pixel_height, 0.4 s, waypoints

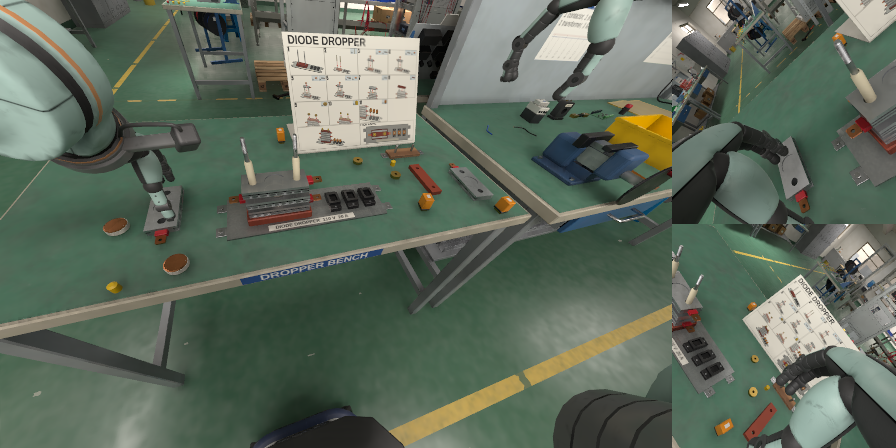R 260 74 321, 0 100 -1, -48 1 87, 53, tips 13 6 104, 20 72 105, 5 72 106. L -225 239 244, 1 100 1, 48 0 -87, 73, tips 13 3 104, 20 -82 106, 6 -82 106. Base. Camera 395, 7 76 65, 100 -9 0

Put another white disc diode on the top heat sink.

R536079321500500500499t500500500i500499500m500500500 L161246064499494500499m500499500 B500500500
